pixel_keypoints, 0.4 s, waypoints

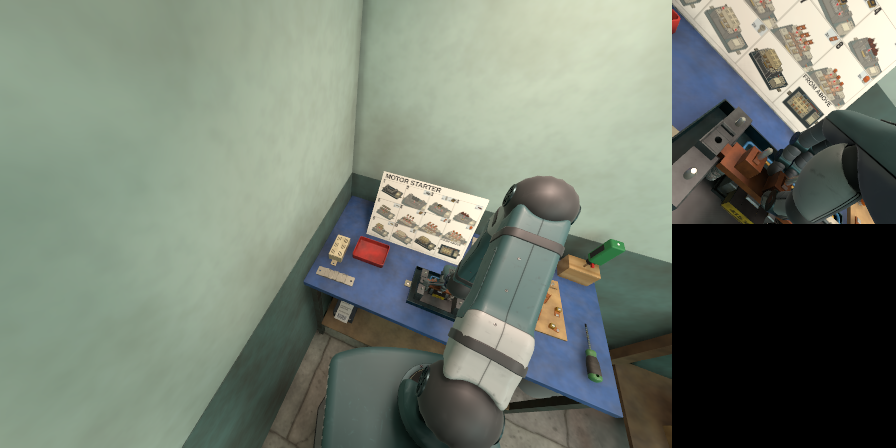R 400 230 938, 6 67 74, 42 -69 59, 13, tips 15 33 124, 24 61 125, 6 61 125. Base. Camera 956, 0 -63 -78

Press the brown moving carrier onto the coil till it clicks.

R612572489605597504605589494t502521492i498488496m499489495 B500500500
